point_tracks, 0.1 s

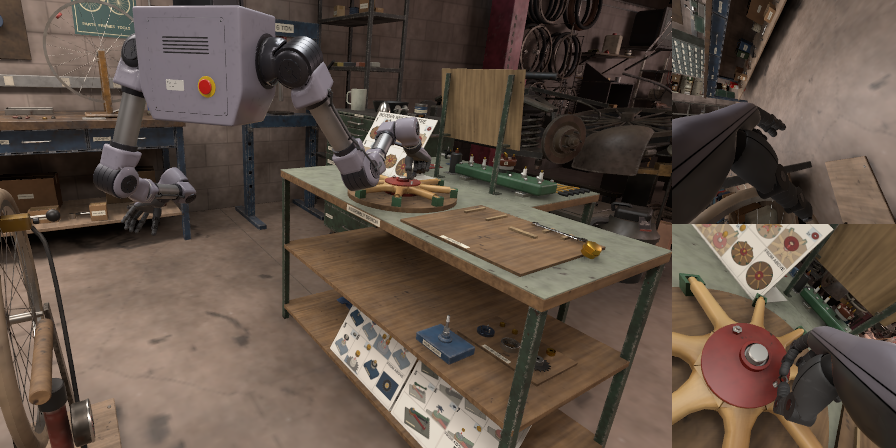R 285 -163 1567, -3 94 34, 59 -26 76, 2, tips 15 34 108, 22 57 110, 5 44 63, -12 43 56, -28 40 51. L -698 25 1540, -22 96 -18, 85 9 -52, 96, tips 15 12 123, 26 -105 124, 5 -106 125, -16 -106 122, -40 -102 103. Base. Camera 1232, 4 -94 -33
0: (414.8, 146.4, 1.526)
1: (410.5, 179.4, 1.558)
2: (413.2, 178.3, 1.575)
3: (0.015, 0.034, 0.108)
4: (0.022, 0.057, 0.110)
5: (0.005, 0.044, 0.063)
6: (-0.012, 0.043, 0.056)
7: (-0.028, 0.040, 0.051)
10: (152.8, 198.7, 1.562)
11: (153.0, 231.6, 1.509)
12: (133.6, 228.4, 1.570)
13: (0.015, 0.012, 0.123)
14: (0.026, -0.105, 0.124)
15: (0.005, -0.106, 0.125)
16: (-0.016, -0.106, 0.122)
17: (-0.040, -0.102, 0.103)
base: (0.000, 0.000, 0.000)

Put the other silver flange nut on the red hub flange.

0: (414.7, 147.5, 1.527)
1: (410.6, 180.4, 1.560)
2: (412.8, 179.4, 1.576)
3: (0.016, 0.039, 0.107)
4: (0.022, 0.052, 0.107)
7: (-0.027, 0.040, 0.051)
10: (152.9, 198.7, 1.562)
11: (153.0, 231.6, 1.509)
12: (133.6, 228.4, 1.570)
